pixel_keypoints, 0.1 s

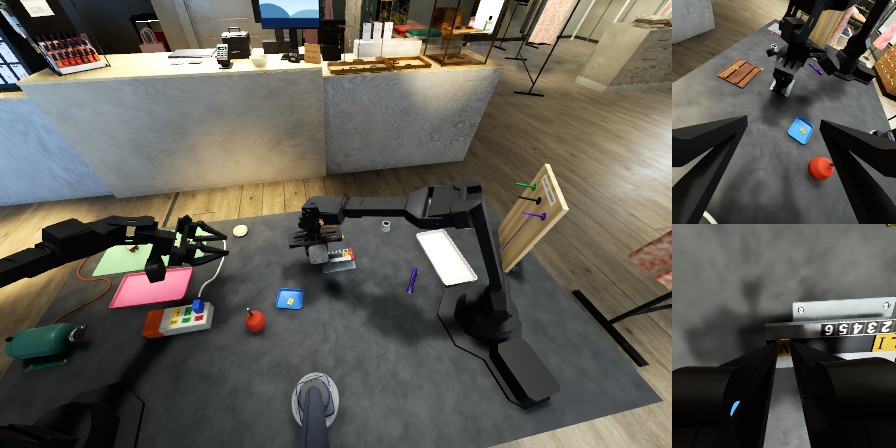R -58 103 752, 2 71 70, 98 -14 12, 11. L -280 54 593, 81 20 55, 41 48 -78, 66. Camera 668, 0 -68 -73

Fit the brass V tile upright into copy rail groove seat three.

R478508500478549501484547499 L328518500387546500386517500
